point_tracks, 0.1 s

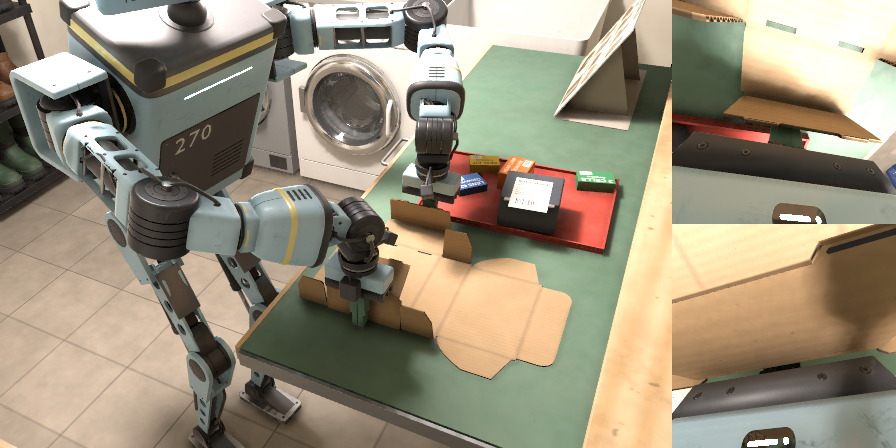R 43 170 1162, 4 82 58, 89 24 -39, 0. L 201 -7 1377, 5 79 61, -89 -24 38, 0. Base. Camera 1662, -5 -81 -59
0: (357.8, 265.0, 1.093)
1: (353.9, 314.9, 1.166)
2: (363.8, 318.2, 1.158)
10: (431.0, 172.9, 1.304)
11: (424.0, 218.8, 1.381)
12: (432.8, 221.0, 1.373)
base: (0.000, 0.000, 0.000)

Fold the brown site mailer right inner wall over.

0: (358.8, 263.8, 1.097)
1: (354.3, 312.5, 1.172)
2: (366.7, 316.5, 1.162)
10: (429.4, 167.9, 1.288)
11: (422.1, 215.2, 1.362)
12: (431.0, 217.5, 1.355)
